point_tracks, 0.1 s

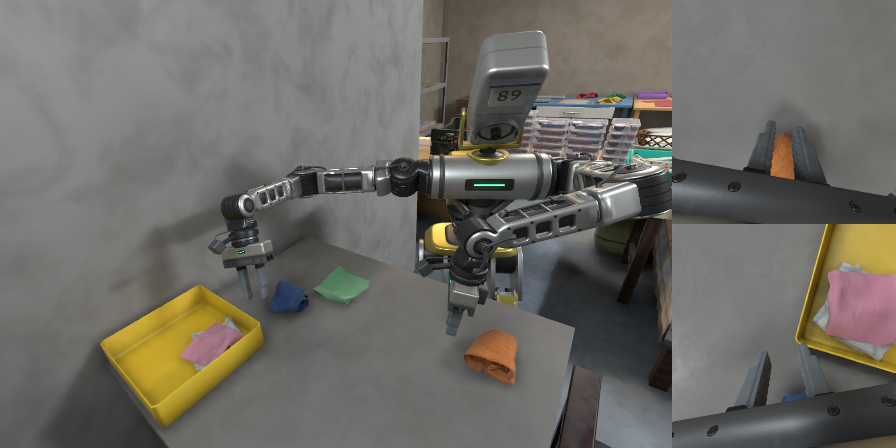R -190 166 777, 18 98 7, -95 15 28, 32. L 245 214 692, -7 90 42, 32 -38 87, 20. Base. Camera 637, -8 -89 -45
0: (244.9, 243.4, 0.768)
1: (264.6, 291.6, 0.770)
2: (245.6, 293.7, 0.784)
10: (464.2, 276.7, 0.641)
11: (451.0, 318.0, 0.709)
12: (450.8, 330.3, 0.675)
base: (0.000, 0.000, 0.000)

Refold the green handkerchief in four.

0: (247.7, 243.0, 0.774)
1: (271.5, 288.8, 0.779)
2: (252.1, 293.0, 0.790)
